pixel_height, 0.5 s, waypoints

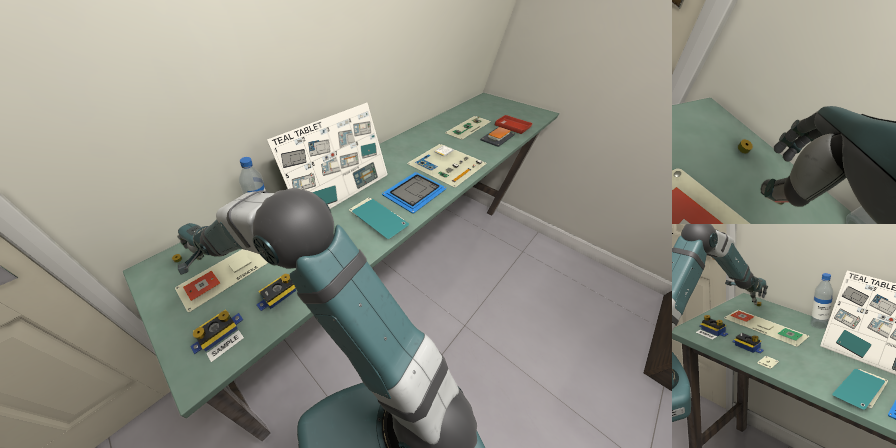R -420 610 507, -31 94 16, -67 -34 66, 36, tips 15 21 125, 24 72 125, 6 72 125. Base. Camera 693, 0 70 71, 100 0 0

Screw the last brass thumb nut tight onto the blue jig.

R171248058498486480499t500499499i500500500m500500500 B500500500
